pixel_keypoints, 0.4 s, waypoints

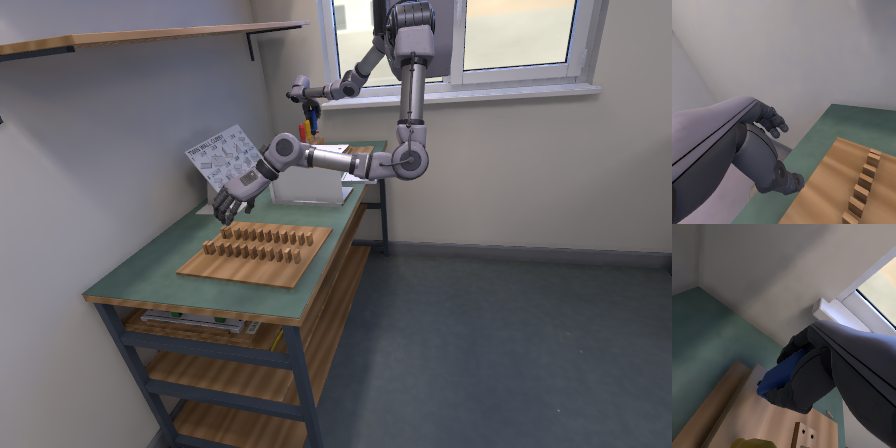R -140 -564 2004, 10 89 45, 26 -46 85, 36, tips 15 18 124, 22 69 125, 5 69 125, -13 67 122, -31 63 110. L -272 -33 984, -32 76 57, 76 -16 63, 65, tips 15 -6 124, 24 -87 125, 5 -87 125, -14 -86 122, -36 -87 109. Base. Camera 1417, -11 -88 -47

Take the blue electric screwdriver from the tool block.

R470306497472342501474339494t503541485i498477492m500487495r501493498l500499500 L405424500411477498384483503t500500500i500500500m500500500r500500500l499500499 B500500500
